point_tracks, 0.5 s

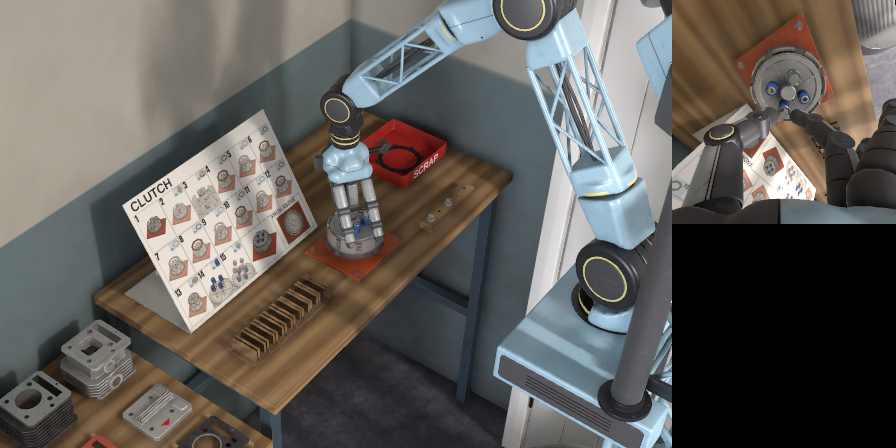R 17 -35 2158, -1 76 65, 34 61 -71, 15, tips 0 -20 176, 30 124 157, 0 18 178, -30 122 159. Base. Camera 1486, 1 -76 -65
0: (343.6, 162.3, 2.080)
1: (340.1, 201.9, 2.170)
2: (345.7, 211.5, 2.146)
3: (0.000, -0.020, 0.176)
4: (0.030, 0.124, 0.157)
5: (0.000, 0.018, 0.178)
6: (-0.030, 0.122, 0.159)
base: (0.000, 0.000, 0.000)

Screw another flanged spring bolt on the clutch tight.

0: (343.5, 163.9, 2.083)
1: (339.9, 204.0, 2.172)
2: (345.6, 212.8, 2.149)
3: (0.000, -0.018, 0.176)
5: (0.000, 0.016, 0.178)
6: (-0.030, 0.125, 0.157)
